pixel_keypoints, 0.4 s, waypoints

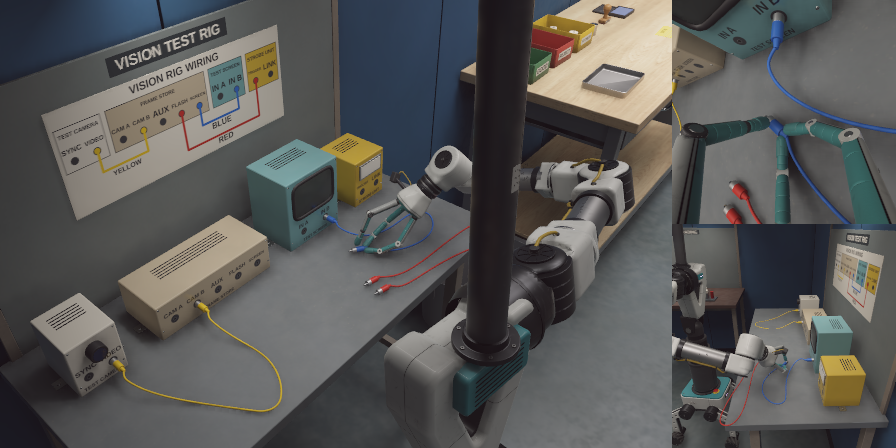R 75 57 1574, -68 67 29, 69 46 56, 15, tips 0 -27 200, 7 2 198, -8 2 198. Base. Camera 1010, -2 -80 -60

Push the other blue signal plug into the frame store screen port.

R555471467513513470525525472t500500500i482499493m518499494 B500500500
